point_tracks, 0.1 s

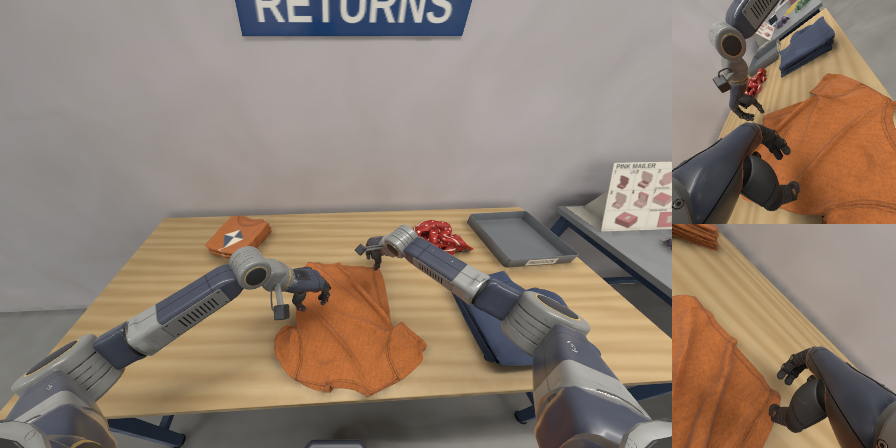R 133 134 801, 0 76 65, -21 -63 75, 36, tips 15 22 125, 24 73 126, 6 72 126, -10 40 66, -22 39 60. L -65 218 617, 0 76 65, -88 31 -35, 40, tips 15 -20 124, 23 -74 126, 6 -74 125, -10 -40 66, -21 -39 59. Base. Head 0 40. Camera 1506, 0 -76 -65
0: (376.2, 236.0, 0.723)
1: (374.9, 266.5, 0.780)
2: (369.7, 254.6, 0.822)
3: (0.015, 0.022, 0.125)
4: (0.024, 0.073, 0.126)
5: (0.006, 0.072, 0.126)
6: (-0.010, 0.040, 0.066)
7: (-0.022, 0.039, 0.060)
10: (307.8, 275.7, 0.538)
11: (301.3, 306.9, 0.606)
12: (321.3, 297.5, 0.627)
13: (0.015, -0.020, 0.124)
14: (0.023, -0.074, 0.126)
15: (0.006, -0.074, 0.125)
16: (-0.010, -0.040, 0.066)
17: (-0.021, -0.039, 0.059)
base: (0.000, 0.000, 0.000)
head: (-0.001, 0.701)

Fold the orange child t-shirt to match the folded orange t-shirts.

0: (376.6, 236.8, 0.724)
1: (375.2, 267.3, 0.781)
2: (370.3, 255.3, 0.823)
3: (0.015, 0.021, 0.125)
5: (0.006, 0.073, 0.126)
6: (-0.011, 0.040, 0.066)
7: (-0.021, 0.039, 0.060)
10: (320.0, 285.3, 0.520)
11: (311.1, 315.2, 0.589)
12: (332.3, 307.5, 0.606)
15: (0.006, -0.075, 0.125)
17: (-0.021, -0.039, 0.060)
